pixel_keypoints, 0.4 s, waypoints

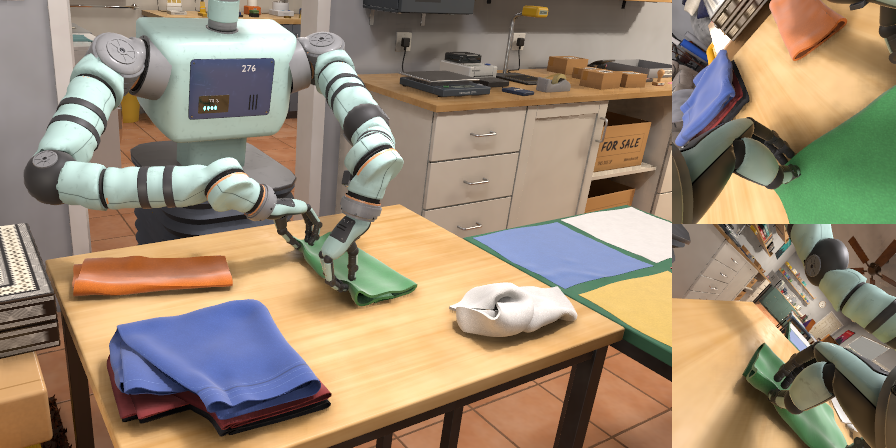R -63 33 1190, 25 82 51, 85 -44 29, 11, tips 13 28 104, 18 51 105, 3 52 105. L 17 91 1059, 22 80 55, 75 -50 44, 10, tips 13 -28 104, 18 -51 106, 4 -51 105. Base. Camera 1311, 6 -93 -37

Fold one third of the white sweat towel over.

R450438501453530495474517500t500493501i500505501m500505500 L496487502517570501497589494t500506500i500495500m500495500 B500501500
